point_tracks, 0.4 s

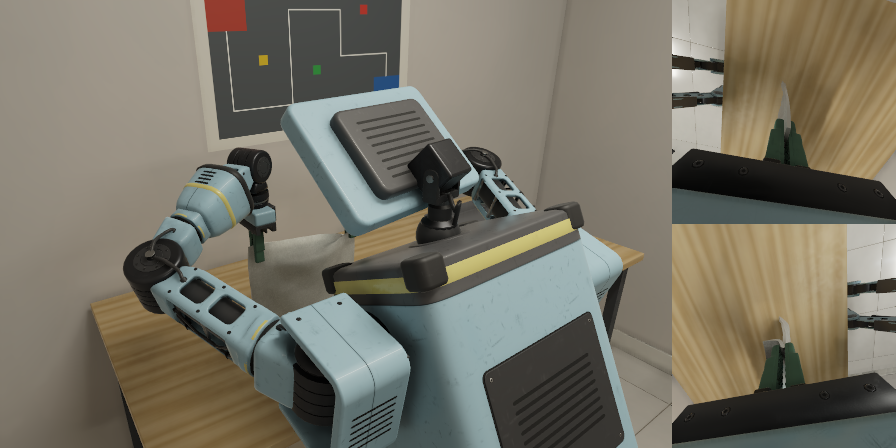R 37 19 1211, 2 92 39, 57 31 -76, 6. L -174 71 1078, 2 92 38, -57 -30 77, 3. Base. Camera 779, -2 -92 -39
0: (349.5, 185.3, 1.164)
1: (346.7, 229.1, 1.221)
2: (352.8, 232.4, 1.202)
10: (252.4, 204.3, 1.032)
11: (254.9, 253.0, 1.086)
12: (259.5, 256.6, 1.069)
base: (0.000, 0.000, 0.000)

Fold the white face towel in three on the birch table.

0: (342.0, 184.2, 1.191)
1: (339.0, 226.7, 1.250)
2: (345.1, 230.3, 1.229)
10: (246.1, 200.3, 1.056)
11: (248.5, 247.9, 1.112)
12: (252.3, 251.0, 1.096)
